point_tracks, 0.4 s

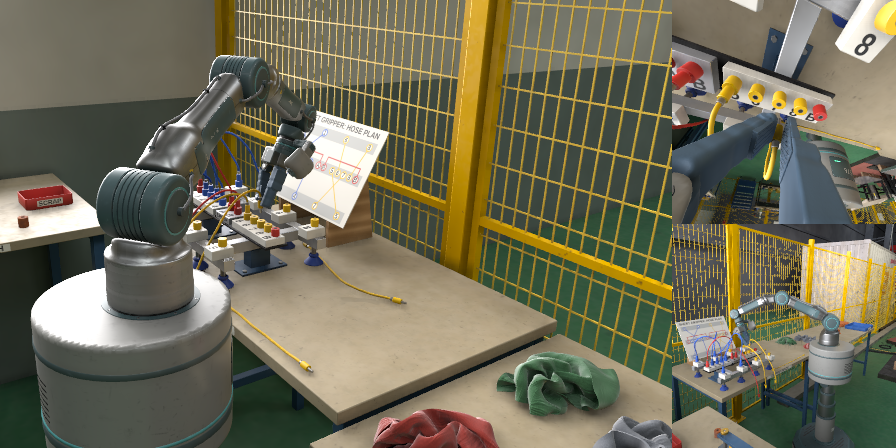R -186 -56 1784, -35 94 -4, 66 22 -72, 10. Base. Camera 1599, 4 -94 -34
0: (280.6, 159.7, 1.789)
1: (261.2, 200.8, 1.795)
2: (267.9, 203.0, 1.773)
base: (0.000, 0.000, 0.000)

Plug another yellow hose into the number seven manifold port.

0: (281.1, 163.0, 1.796)
1: (263.0, 204.4, 1.799)
2: (267.4, 205.9, 1.785)
